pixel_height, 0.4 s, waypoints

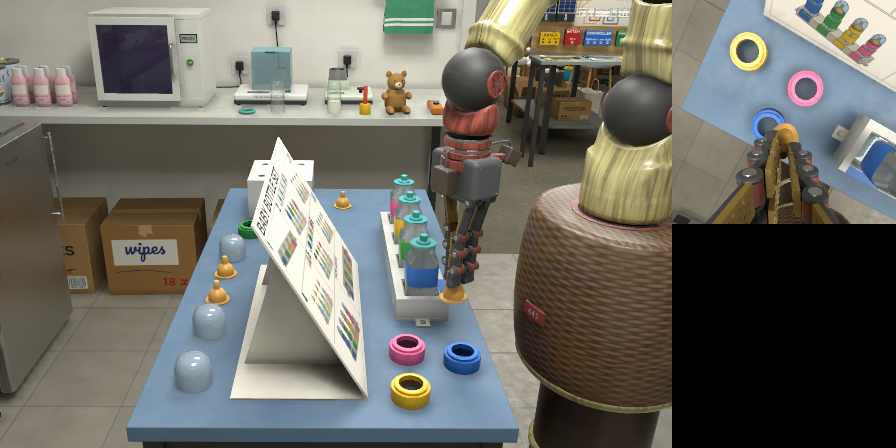R 180 429 851, -1 100 -1, -52 1 85, 7. Base. Camera 578, 0 39 92, 100 -1 0

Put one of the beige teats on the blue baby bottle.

R433205210501530500499 B500500500
